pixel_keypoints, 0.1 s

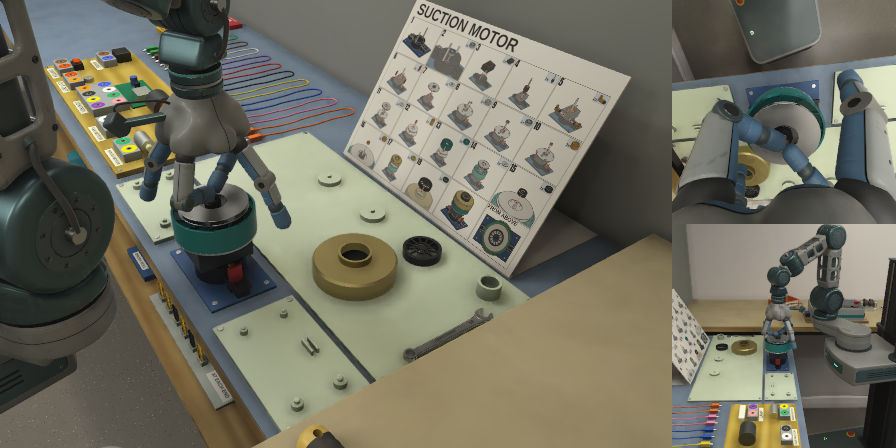R -161 -26 786, -1 81 58, 31 -55 78, 2, tips 0 -10 127, 97 0 156, 0 11 127, -97 0 156. Base. Camera 1349, 1 -81 -58

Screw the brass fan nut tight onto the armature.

R365344500370476500383462501t500497500i500500500m500503500r500500499 B500500500
